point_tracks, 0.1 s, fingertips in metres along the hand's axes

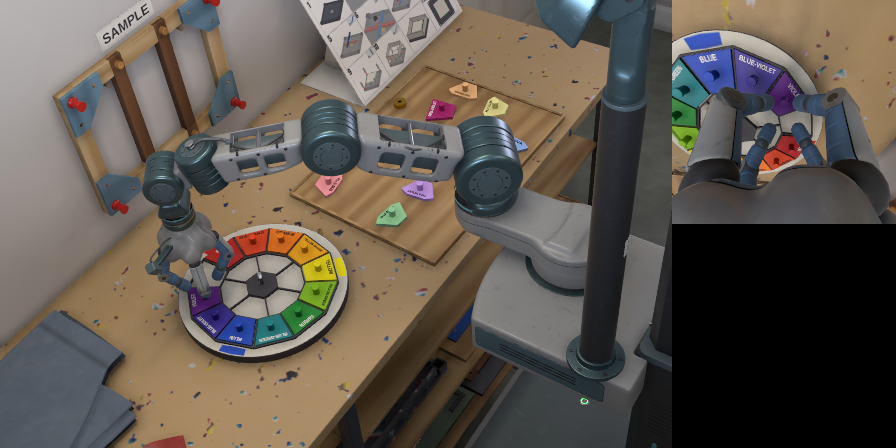R -252 102 1775, 13 68 72, -32 -66 68, 40, tips 0 -31 157, 29 0 157, 0 29 157, -29 0 157. Base. Camera 1388, -13 -68 -72
0: (184.2, 234.1, 1.689)
1: (203.5, 288.8, 1.755)
2: (196.3, 266.3, 1.796)
3 thumb: (0.000, -0.031, 0.157)
4 index: (0.029, 0.000, 0.157)
5 middle: (0.000, 0.029, 0.157)
6 ring: (-0.029, 0.000, 0.157)
base: (0.000, 0.000, 0.000)

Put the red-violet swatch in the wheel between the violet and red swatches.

0: (196.5, 221.1, 1.698)
1: (215.5, 276.4, 1.763)
2: (207.9, 253.6, 1.805)
3 thumb: (0.000, -0.031, 0.158)
4 index: (0.031, 0.000, 0.157)
5 middle: (0.000, 0.030, 0.156)
6 ring: (-0.030, 0.000, 0.158)
